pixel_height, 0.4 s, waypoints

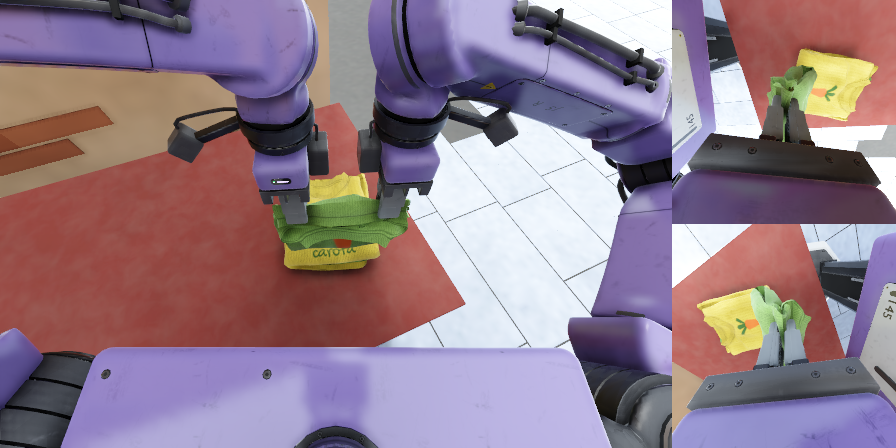R 71 319 201, 1 99 -10, 7 -10 -99, 10. L -54 319 192, 1 99 -10, -7 10 99, 10. Base. Head 0 62. Camera 618, 0 88 47, 100 0 0

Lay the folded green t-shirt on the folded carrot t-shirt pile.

R371224234451496496494 L290230234451497497494 B500500500 E499500
